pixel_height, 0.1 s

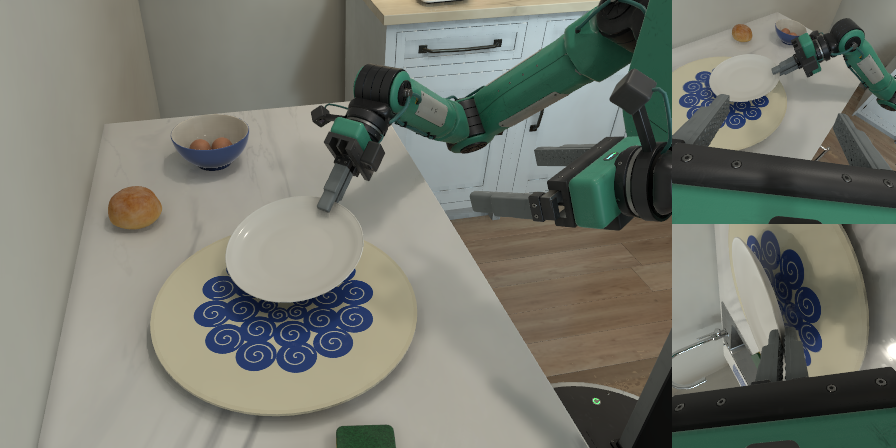R -13 522 753, -41 59 -69, 30 81 51, 4. L 192 344 547, -62 40 67, 72 -4 69, 110. Camera 619, 0 60 80, 100 0 0

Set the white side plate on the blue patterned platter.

R323224092498503501496 L516177275500500500500
